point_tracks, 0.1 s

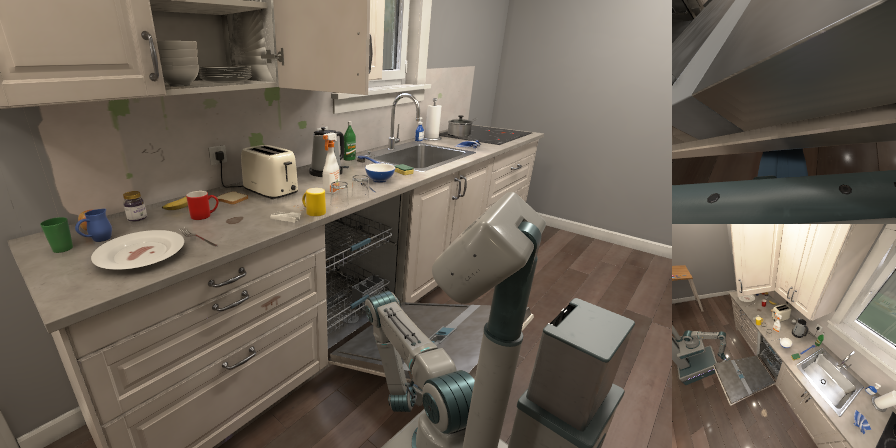R 311 639 1514, 40 17 90, 85 30 -43, 0. Base. Camera 1508, -1 -91 -40
0: (407.1, 392.5, 1.405)
1: (411.7, 384.3, 1.518)
2: (416.4, 386.7, 1.509)
base: (0.000, 0.000, 0.000)

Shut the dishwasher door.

0: (407.7, 377.1, 1.384)
1: (410.4, 367.8, 1.499)
2: (415.3, 370.3, 1.492)
